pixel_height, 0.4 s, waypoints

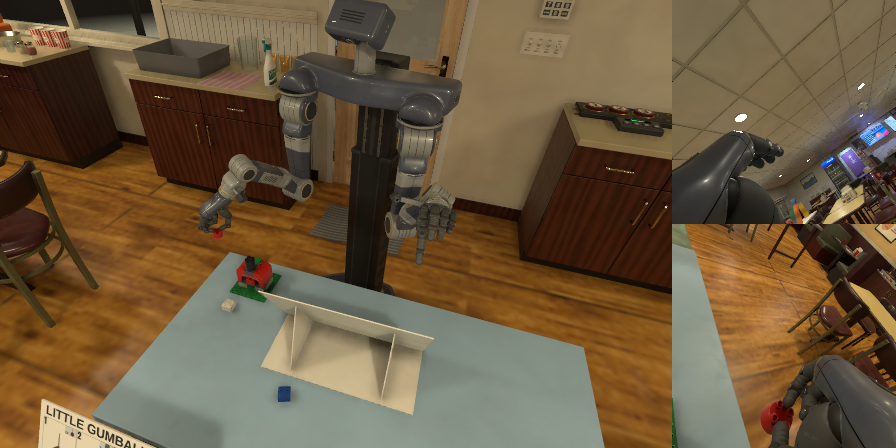R -370 788 962, 0 100 0, -93 0 -37, 8, tips 18 31 107, 18 62 108, 7 45 65, -10 42 57, -21 41 52. L 190 507 580, -27 37 -89, 11 93 36, 96, tips 15 12 123, 21 -106 124, 4 -106 125, -13 -107 122, -28 -104 102. Base. Camera 955, 2 61 79, 100 -3 0

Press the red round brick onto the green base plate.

R216231167500500500492t500503498i501496498m500500500r500500499l500500500 L421247448 B531605387
